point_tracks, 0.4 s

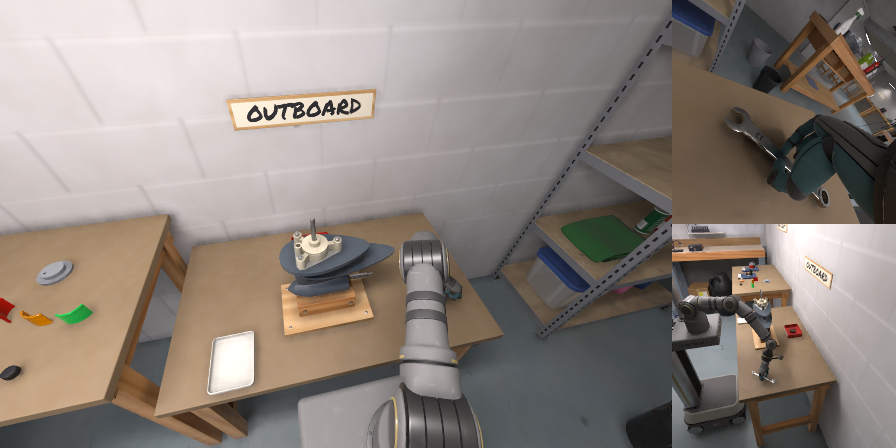R 375 247 916, 0 72 69, 85 37 -38, 3, tips 15 27 90, 15 49 92, 6 37 55. Base. Head -12 44. Camera 817, 0 -72 -69
0: (456.2, 274.9, 0.833)
1: (441.8, 294.0, 0.920)
2: (448.5, 297.1, 0.912)
3: (0.015, 0.027, 0.090)
4: (0.015, 0.049, 0.092)
5: (0.006, 0.037, 0.055)
base: (0.000, 0.000, 0.000)
head: (-0.208, 0.768)

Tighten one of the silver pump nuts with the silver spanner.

0: (459.0, 269.6, 0.813)
1: (444.5, 289.7, 0.900)
2: (450.6, 292.5, 0.893)
3: (0.016, 0.032, 0.088)
4: (0.016, 0.043, 0.089)
5: (0.006, 0.038, 0.054)
head: (-0.207, 0.767)
